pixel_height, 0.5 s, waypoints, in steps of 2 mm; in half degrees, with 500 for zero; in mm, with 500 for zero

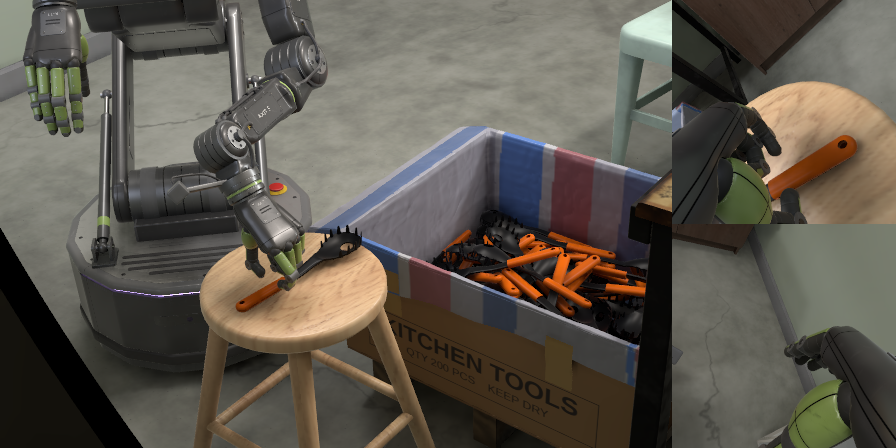R -404 610 1332, -1 100 0, 8 0 -100, 96, tips 15 -12 123, 21 106 124, 4 106 125, -13 107 122, -28 104 102. L -161 913 1306, 0 100 0, -70 0 72, 20, tips 17 -23 107, 17 -72 108, 6 -44 74, -10 -41 66, -21 -39 60. Camera 1379, -4 53 85, 100 7 0

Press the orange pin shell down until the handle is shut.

R078106384 L269261251500500500499t500500500i500500500m500500500r500501500l500500500
